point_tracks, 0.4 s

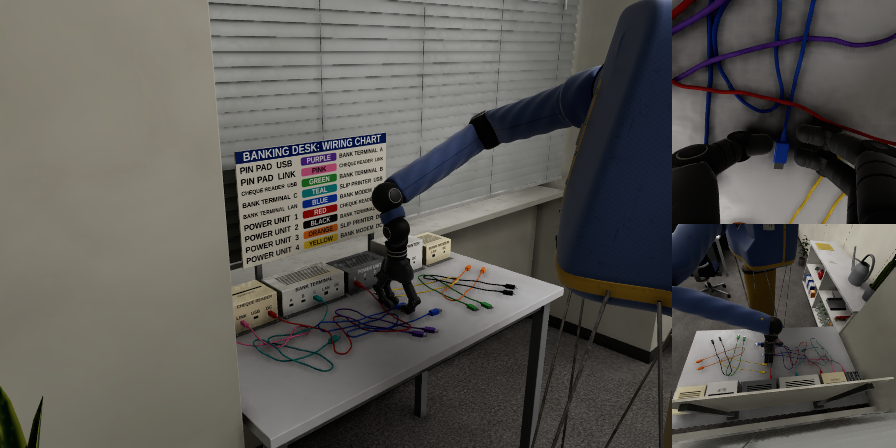R 189 257 1612, 6 92 40, -64 -27 72, 25, tips 0 -24 158, 15 23 160, -15 23 160. Camera 721, -2 -96 -29
0: (396.2, 272.5, 1.564)
1: (402.2, 309.8, 1.596)
2: (391.7, 304.3, 1.628)
3: (0.000, -0.024, 0.158)
4: (0.015, 0.023, 0.160)
5: (-0.015, 0.023, 0.160)

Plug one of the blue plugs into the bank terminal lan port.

0: (396.4, 273.3, 1.565)
1: (401.2, 309.9, 1.601)
2: (393.1, 305.6, 1.625)
3: (0.000, -0.018, 0.159)
4: (0.015, 0.017, 0.160)
5: (-0.015, 0.017, 0.161)
